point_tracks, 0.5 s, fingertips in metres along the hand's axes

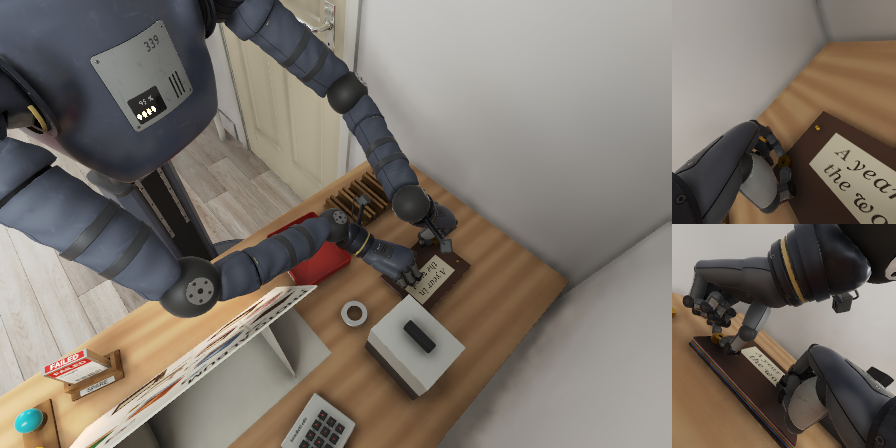R 171 123 798, 45 66 59, 79 2 -62, 0, tips 21 44 80, 17 51 125, 6 44 75, -10 40 66, -22 39 60. L 241 42 864, -3 57 82, -88 37 -28, 7, tips 17 -31 106, 18 -63 108, 6 -44 65, -10 -41 58, -21 -40 53. Base. Camera 743, 3 -57 -82
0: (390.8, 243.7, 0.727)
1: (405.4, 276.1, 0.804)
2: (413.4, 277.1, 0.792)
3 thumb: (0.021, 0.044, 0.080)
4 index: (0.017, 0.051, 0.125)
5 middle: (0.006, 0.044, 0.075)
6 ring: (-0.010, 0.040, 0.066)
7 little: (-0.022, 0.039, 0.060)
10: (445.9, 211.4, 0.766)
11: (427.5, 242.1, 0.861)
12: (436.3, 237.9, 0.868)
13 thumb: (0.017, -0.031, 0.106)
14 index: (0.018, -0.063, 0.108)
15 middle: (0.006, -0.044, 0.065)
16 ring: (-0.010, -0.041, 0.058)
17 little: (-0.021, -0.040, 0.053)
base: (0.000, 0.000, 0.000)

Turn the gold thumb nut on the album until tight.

0: (390.3, 249.4, 0.737)
1: (403.3, 281.0, 0.816)
2: (411.2, 282.2, 0.804)
3 thumb: (0.021, 0.045, 0.080)
4 index: (0.017, 0.048, 0.123)
5 middle: (0.006, 0.044, 0.074)
10: (447.7, 213.2, 0.767)
11: (429.3, 239.3, 0.869)
12: (436.6, 243.3, 0.863)
13 thumb: (0.019, -0.043, 0.101)
14 index: (0.021, -0.049, 0.101)
15 middle: (0.006, -0.044, 0.063)
16 ring: (-0.011, -0.043, 0.056)
17 little: (-0.021, -0.041, 0.051)
